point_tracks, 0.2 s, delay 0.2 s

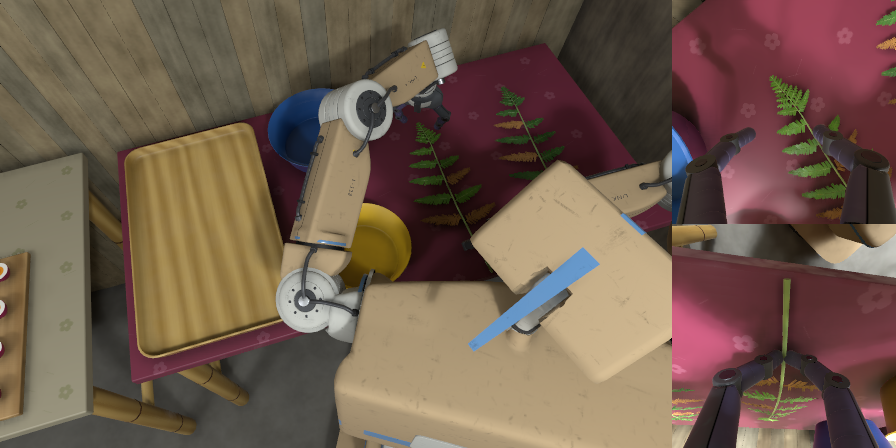R 312 37 1024, -10 10 99, -93 33 -12, 0, tips 0 -8 145, 0 7 146. L 201 -243 1090, 16 29 94, 94 24 -24, 63, tips 0 40 146, 0 -40 147. Base. Camera 949, -6 -48 -88
0: (498.9, 235.8, 0.905)
1: (478.6, 238.0, 1.025)
2: (470.6, 241.0, 1.023)
3: (0.000, -0.008, 0.145)
4: (0.000, 0.007, 0.146)
10: (420.3, 92.4, 0.977)
11: (437.0, 124.0, 1.080)
12: (402.5, 117.5, 1.100)
13: (0.000, 0.040, 0.146)
14: (0.000, -0.040, 0.147)
base: (0.000, 0.000, 0.000)

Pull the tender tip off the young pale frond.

0: (498.8, 235.8, 0.905)
1: (478.5, 237.9, 1.025)
2: (470.5, 241.0, 1.023)
3: (0.000, 0.004, 0.140)
4: (0.000, -0.011, 0.137)
10: (422.0, 92.5, 1.001)
11: (438.8, 121.7, 1.105)
12: (404.9, 115.0, 1.125)
14: (0.000, -0.039, 0.147)
